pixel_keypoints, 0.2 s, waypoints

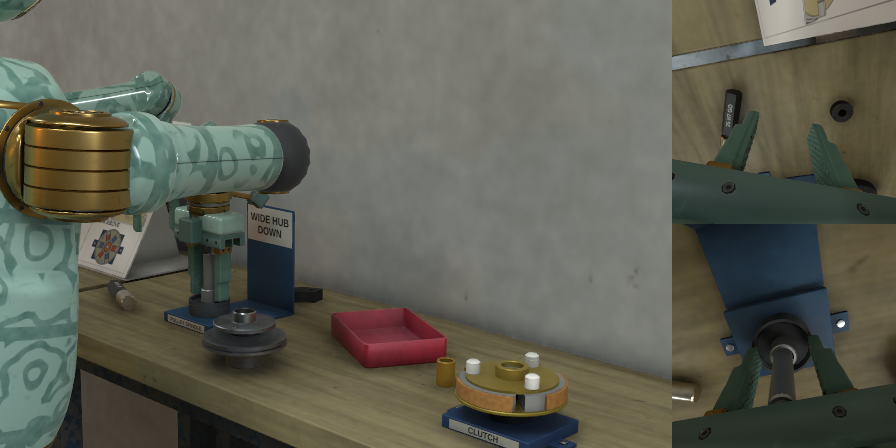R -191 98 1649, -1 98 20, 71 15 -69, 48. L -304 -2 1840, -1 98 19, 93 -6 37, 50. Base. Camera 472, 1 -98 -19

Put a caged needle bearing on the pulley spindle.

R373478500 L318391500 B500500500
